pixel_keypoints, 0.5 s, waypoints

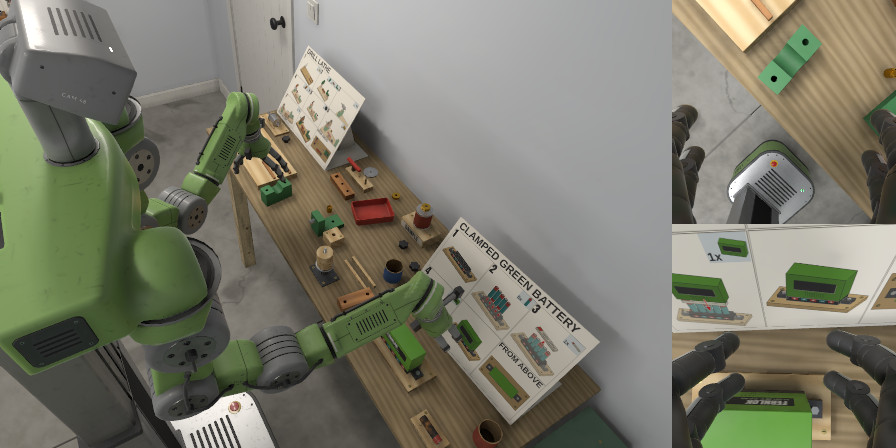R 250 255 1124, 32 45 83, 53 64 -55, 65, tips 19 -41 146, 18 40 146, -18 40 146, -18 -41 146. L -229 -165 1397, 5 53 85, 97 18 -17, 126, tips 18 74 147, 18 -74 147, -18 -74 147, -18 74 147. Base. Camera 1113, 4 -68 -74

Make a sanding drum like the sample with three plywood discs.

R641745404642740408657801389t500500500i500500500m500500500r500500500 L417378500 B500500500
